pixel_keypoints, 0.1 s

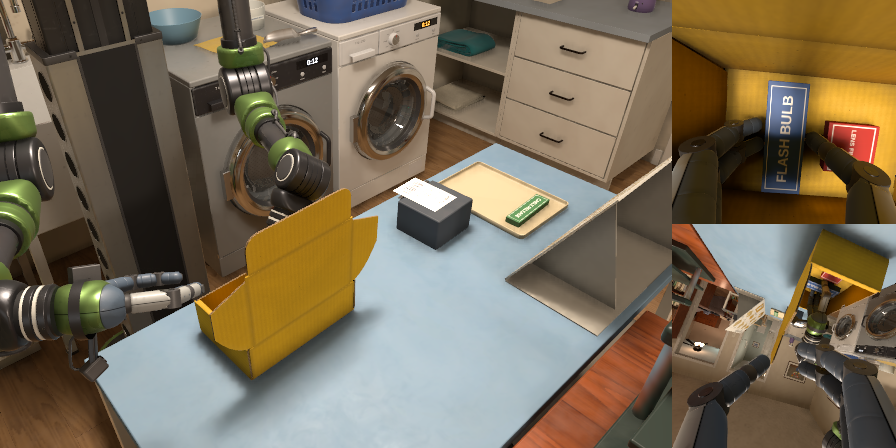R -196 82 705, 69 -9 72, -72 0 69, 30, tips 0 -24 146, 12 23 147, -12 23 147. L -73 141 1016, 16 88 46, -73 42 -55, 46, tips 0 32 145, 12 -32 147, -12 -29 146. Base. Camera 737, -1 -80 -59

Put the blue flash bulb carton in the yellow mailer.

R250622500357597498334593502t500500500i500500500m500500500 L446529500444627498473599501t500500500i500500500m500496501 B500500500
